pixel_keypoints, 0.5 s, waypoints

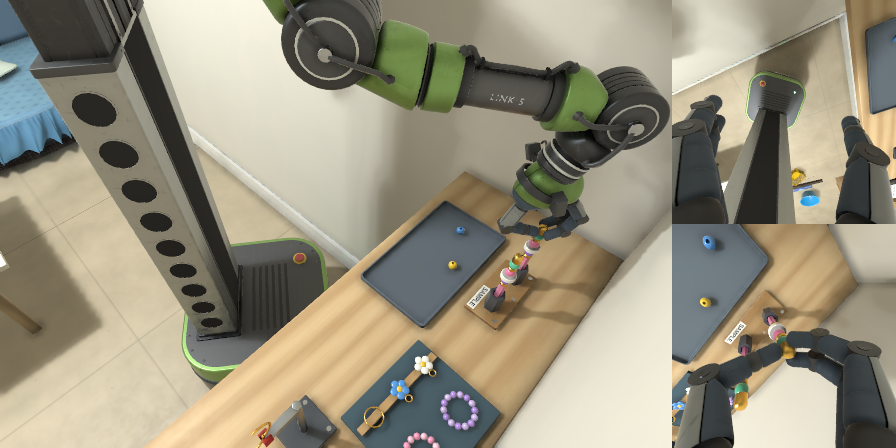R 324 16 662, 27 60 75, 96 -22 -17, 3, tips 0 -10 128, 12 11 130, -12 9 130. L 30 -323 807, 5 65 76, 30 71 -63, 126, tips 0 75 145, 12 -74 147, -12 -74 147. Base. Camera 669, -3 -64 -77

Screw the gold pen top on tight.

R717416531698509507705518492t500504498i500496498m500498499 L513153500 B500500500
